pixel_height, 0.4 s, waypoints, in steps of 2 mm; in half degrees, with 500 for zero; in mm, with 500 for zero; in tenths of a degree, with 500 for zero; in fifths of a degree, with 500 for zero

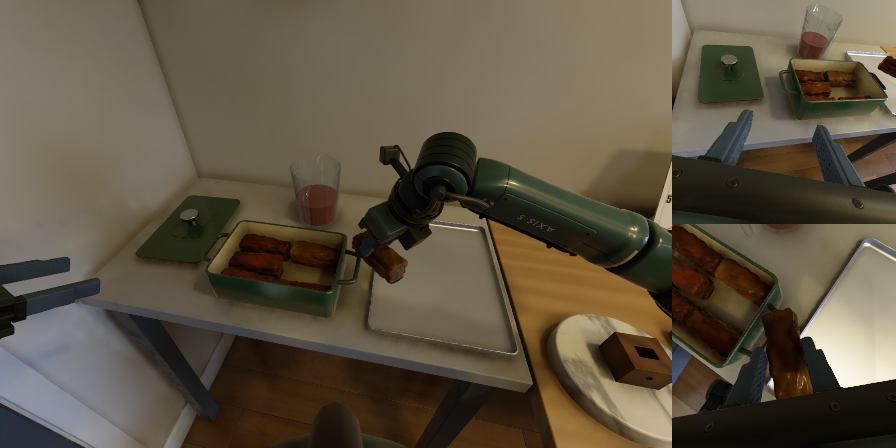R 71 353 370, -24 90 36, 83 0 56, 39. L -353 309 260, 43 49 75, 87 1 -50, 65. Base. Head 0 40. Camera 1268, 0 64 77, 100 0 0

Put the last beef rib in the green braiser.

R334237456500449500490 L071276479 B500500500
